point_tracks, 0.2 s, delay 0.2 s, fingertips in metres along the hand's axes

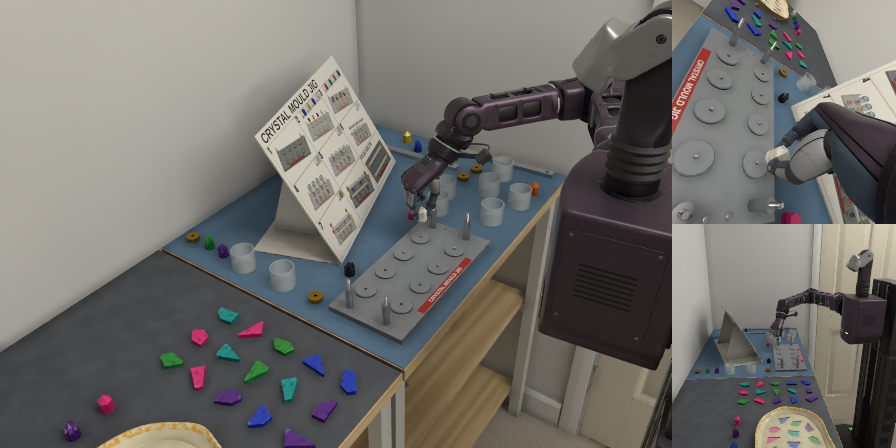R 168 -22 1223, 6 82 58, -91 29 -31, 6, tips 13 26 105, 13 51 106, 6 38 52, -8 35 47, -18 35 43. Base. Camera 759, -6 -82 -57
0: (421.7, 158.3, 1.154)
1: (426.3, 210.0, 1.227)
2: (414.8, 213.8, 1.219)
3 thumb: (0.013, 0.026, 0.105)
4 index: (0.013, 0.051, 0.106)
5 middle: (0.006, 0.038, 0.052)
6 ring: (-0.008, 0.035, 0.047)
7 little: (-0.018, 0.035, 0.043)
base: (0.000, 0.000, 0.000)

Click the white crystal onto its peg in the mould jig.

0: (421.8, 169.7, 1.164)
1: (425.1, 220.9, 1.235)
2: (416.4, 223.8, 1.229)
3 thumb: (0.014, 0.037, 0.101)
4 index: (0.014, 0.041, 0.102)
6 ring: (-0.008, 0.035, 0.048)
